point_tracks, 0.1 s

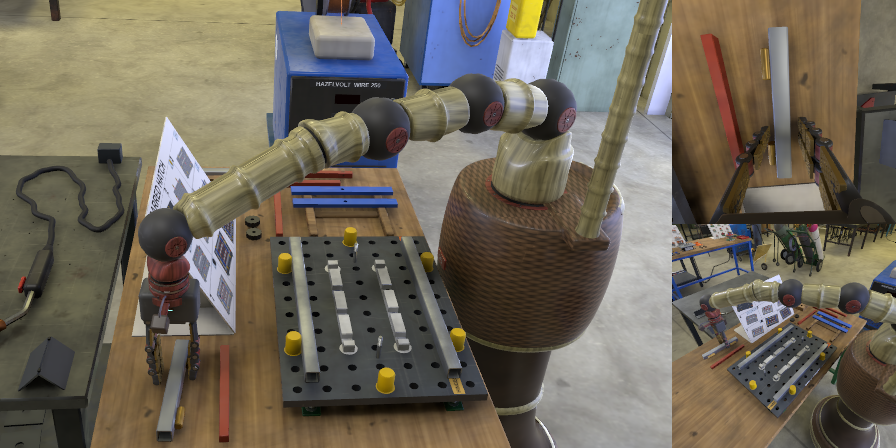R -280 251 1290, -6 84 53, -100 -3 -7, 46. Base. Camera 933, 7 -85 -52
0: (170.3, 313.2, 1.226)
1: (193.2, 367.2, 1.293)
2: (155.0, 366.7, 1.288)
base: (0.000, 0.000, 0.000)

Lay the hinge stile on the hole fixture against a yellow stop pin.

0: (170.5, 314.3, 1.227)
1: (193.1, 368.3, 1.294)
2: (154.9, 367.7, 1.289)
